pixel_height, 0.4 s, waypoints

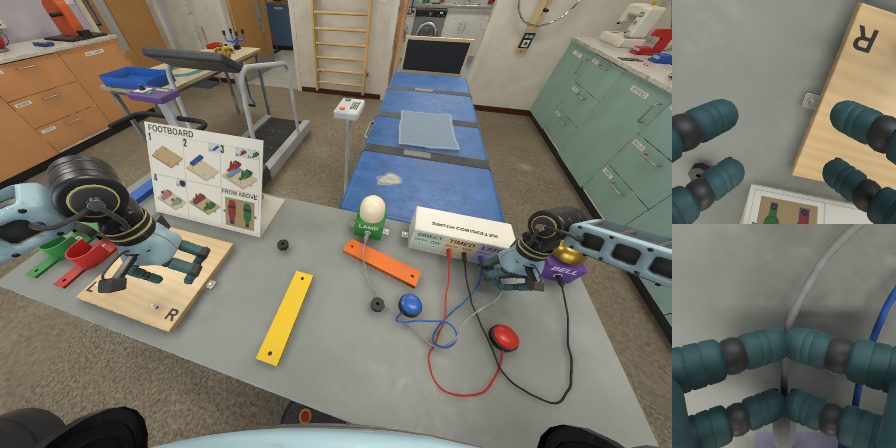R 436 559 274, -3 99 -10, -96 0 27, 0, tips 19 -5 110, 19 7 109, -19 7 108, -19 -7 108. L -312 405 221, 0 100 0, -100 0 2, 44, tips 19 30 114, 19 -30 114, -19 -30 114, -19 30 114. Base. Camera 586, 0 75 66, 100 0 0

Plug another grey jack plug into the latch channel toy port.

R497281028500500500501t500509493i500488491m500492493r500508493 L180273181500500500499t500500500i500500500m500500500r500500500 B500500500
